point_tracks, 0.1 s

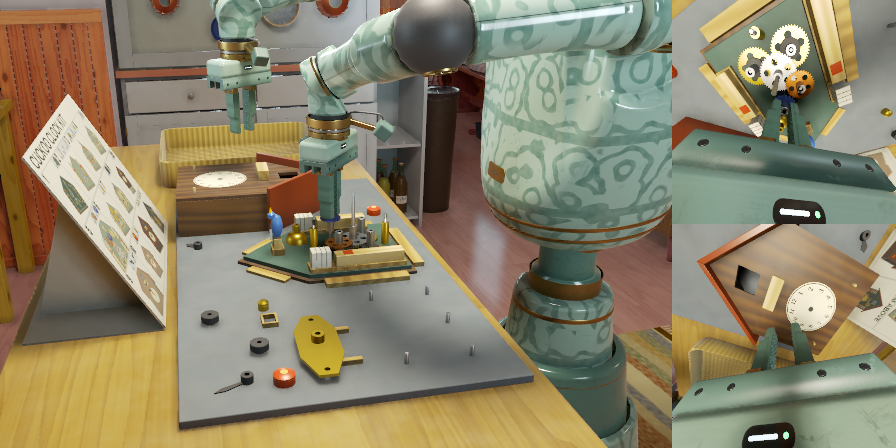R -172 -181 1291, 0 93 36, -69 27 -68, 21. L -10 -24 1123, 1 93 37, -45 34 -83, 11. Base. Camera 475, -1 -93 -36
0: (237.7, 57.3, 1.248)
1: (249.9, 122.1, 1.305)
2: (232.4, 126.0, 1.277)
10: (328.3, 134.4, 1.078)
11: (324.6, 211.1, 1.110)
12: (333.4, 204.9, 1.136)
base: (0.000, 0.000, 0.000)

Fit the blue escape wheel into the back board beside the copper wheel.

10: (328.6, 144.0, 1.085)
11: (326.4, 218.8, 1.121)
12: (332.1, 214.7, 1.137)
